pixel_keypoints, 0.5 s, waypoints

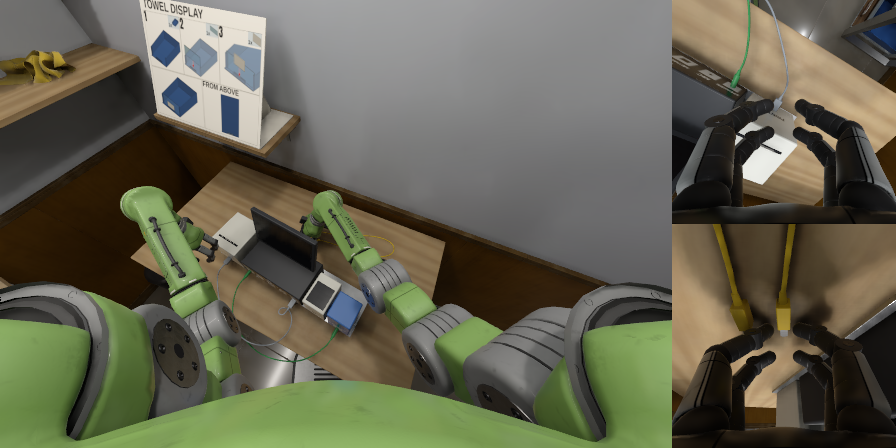R -122 53 897, -39 46 80, -10 84 -53, 20, tips 18 -18 146, 18 18 146, -18 18 146, -18 -18 146. L -414 94 701, 0 54 84, -100 -1 0, 22, tips 19 19 147, 18 -19 147, -18 -19 147, -18 19 146. Base. Camera 808, 0 -53 -84

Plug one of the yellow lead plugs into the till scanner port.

R478499505470515501468524508t500506500i500495500m500491500r500507500 L346515500357543500379543500t500513500i500487500m500487500r500513500 B500500500
